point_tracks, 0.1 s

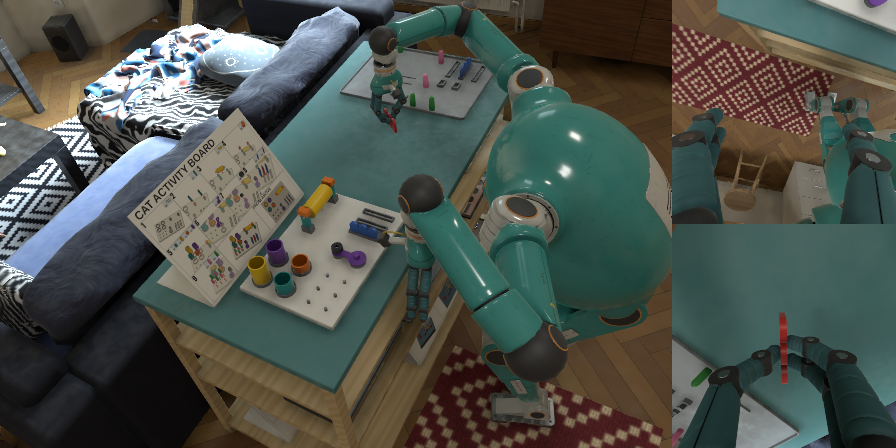R 150 -304 1652, 14 68 72, -92 35 -16, 2, tips 0 -10 145, 12 9 146, -12 8 147. L 172 113 1131, 14 68 72, 29 -72 62, 126, tips 0 75 145, 12 -74 147, -12 -74 147. Base. Camera 1923, -14 -68 -72
0: (385.2, 78.3, 1.565)
1: (391.8, 113.6, 1.653)
2: (384.9, 116.1, 1.650)
3: (0.000, -0.010, 0.145)
4: (0.012, 0.009, 0.146)
5: (-0.012, 0.008, 0.147)
10: (422.2, 240.6, 1.045)
11: (431.7, 252.9, 1.177)
12: (416.6, 312.6, 1.085)
13: (0.000, 0.075, 0.145)
14: (0.012, -0.074, 0.147)
15: (-0.012, -0.074, 0.147)
base: (0.000, 0.000, 0.000)

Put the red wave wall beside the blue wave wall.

0: (377.1, 91.7, 1.528)
1: (383.8, 126.9, 1.617)
2: (377.7, 129.8, 1.613)
3: (0.000, 0.004, 0.138)
4: (0.012, -0.002, 0.141)
5: (-0.012, -0.005, 0.141)
10: (422.3, 240.7, 1.044)
11: (431.7, 252.8, 1.176)
12: (416.6, 312.6, 1.085)
